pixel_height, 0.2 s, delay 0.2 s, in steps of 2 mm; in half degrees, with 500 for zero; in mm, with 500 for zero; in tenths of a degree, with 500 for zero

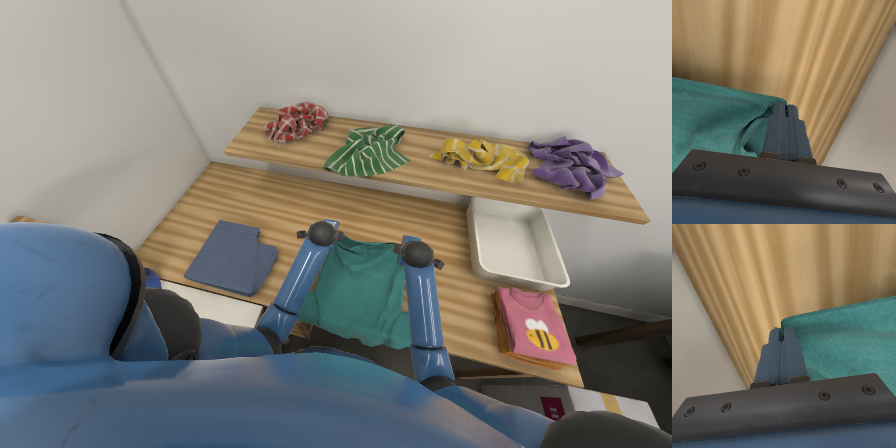R 245 725 397, 13 83 53, -23 55 -80, 4. L -9 725 461, 14 84 53, 17 -55 82, 2. Base. Camera 1611, 0 82 57, 100 0 0

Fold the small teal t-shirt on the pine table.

R403243435488500503501 L335229435487500503502 B500500500
